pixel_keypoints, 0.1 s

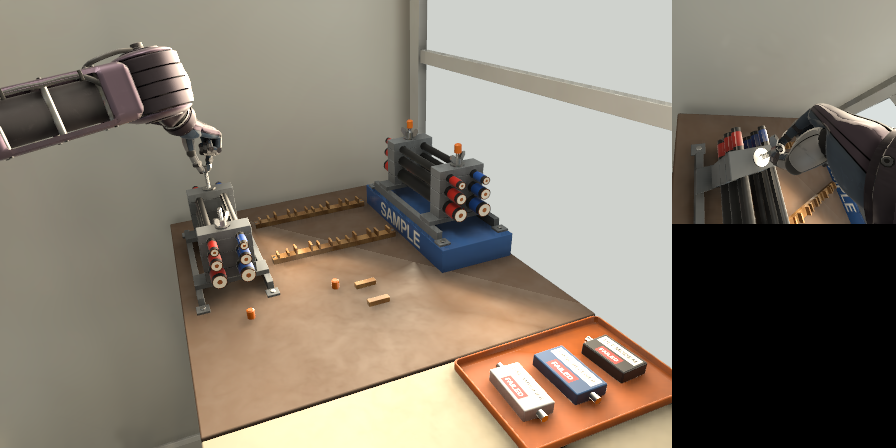R -277 -122 1072, 9 88 47, 43 -46 78, 4, tips 13 28 104, 13 51 105, 6 38 53, -9 35 47, -18 35 43. Base. Camera 529, -7 -89 -44

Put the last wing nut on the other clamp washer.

R356334504366419506371414501t501511496i502488496m500500500r500500500l500500500 B500500500
